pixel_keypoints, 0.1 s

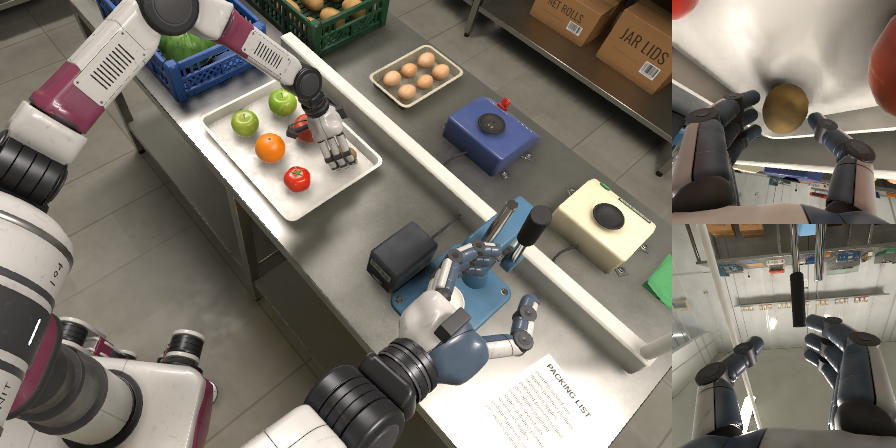R 191 69 539, 75 -47 46, -64 -68 36, 48, tips 0 -33 145, 23 32 146, 0 32 146, -23 32 146. L 19 -180 1178, 40 54 74, -5 -79 61, 59, tips 0 38 145, 23 -35 147, 0 -39 147, -23 -35 147. Camera 1833, 7 -52 -85

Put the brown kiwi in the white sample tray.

R596680500690623499642555502t500500500i500500500m500500500r500500500 L486340500506373502507410498t500503500i500496500m500499500r500496500
